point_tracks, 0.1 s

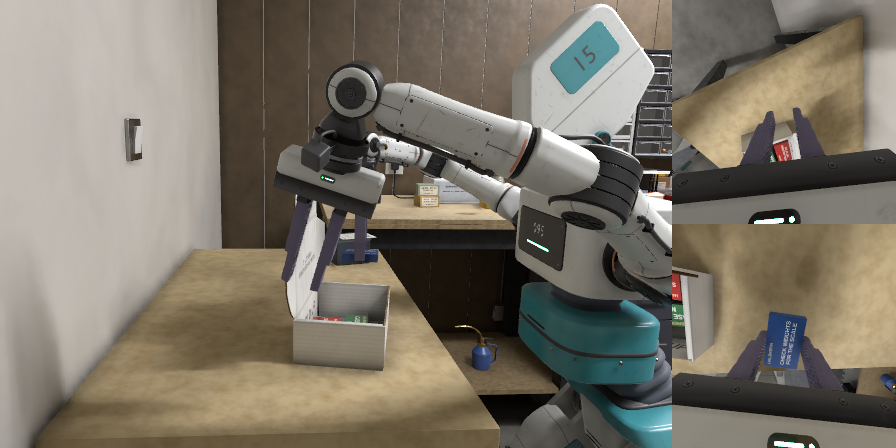R 59 69 1271, -2 98 19, 11 -18 98, 54. L -45 69 718, -26 87 41, -94 -32 8, 30. Base. Camera 404, 2 -98 -18
0: (360.8, 202.3, 1.249)
1: (358.5, 255.3, 1.235)
2: (360.4, 248.0, 1.308)
10: (324.5, 195.1, 0.669)
11: (285.0, 267.9, 0.720)
12: (319.3, 280.0, 0.716)
base: (0.000, 0.000, 0.000)

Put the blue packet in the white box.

0: (359.2, 204.7, 1.189)
1: (356.7, 260.2, 1.176)
2: (359.0, 252.8, 1.245)
10: (324.6, 195.5, 0.669)
11: (285.0, 268.3, 0.720)
12: (319.4, 280.4, 0.716)
